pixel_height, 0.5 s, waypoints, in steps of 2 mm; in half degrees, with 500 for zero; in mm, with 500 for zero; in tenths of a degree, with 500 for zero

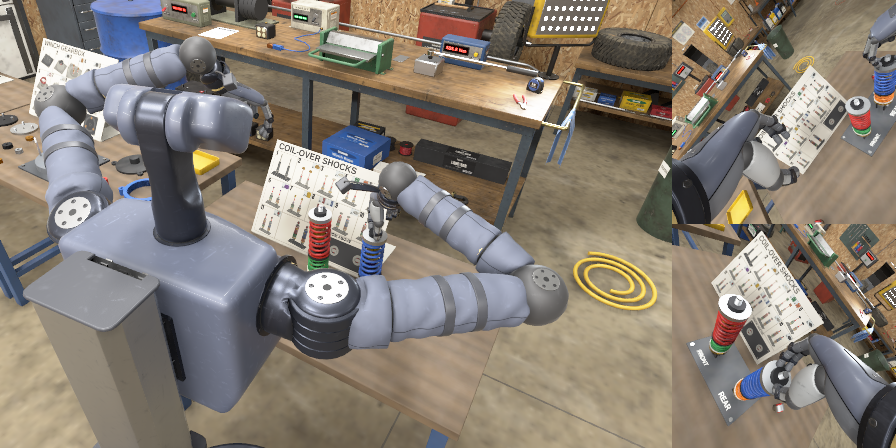R 128 651 858, 0 100 -1, 0 1 100, 24, tips 13 27 124, 24 67 125, 7 67 125, -9 40 60, -21 39 54. L -172 505 1022, 0 100 0, -80 0 -60, 46, tips 15 -16 124, 24 -77 125, 6 -77 125, -10 -40 66, -22 -39 59. Base. Camera 1687, 3 60 80, 100 -5 0

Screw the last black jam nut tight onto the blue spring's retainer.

R375229518501570500505t501497500i500503500m500503500r500501500l500500500 L252133591500500500501t500500500i500500500l500500500 B500500500
